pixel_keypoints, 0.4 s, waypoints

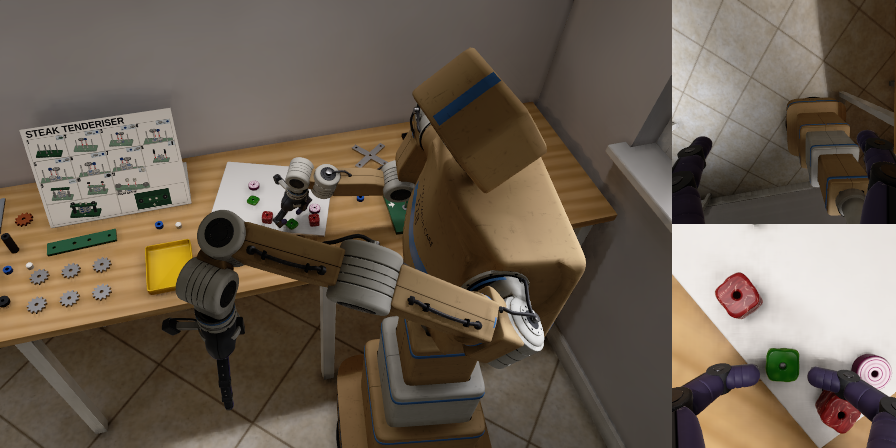R -135 -17 1693, -16 49 85, 73 -53 44, 38, tips 0 -28 130, 0 27 131. L -181 235 967, -1 64 77, -8 -77 63, 126, tips 0 75 146, 0 -74 147. Base. Camera 1336, 1 -64 -77

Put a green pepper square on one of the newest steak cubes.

R459468514446509512463491514t500500500i500500500 L384651500396646500392764500 B500500500
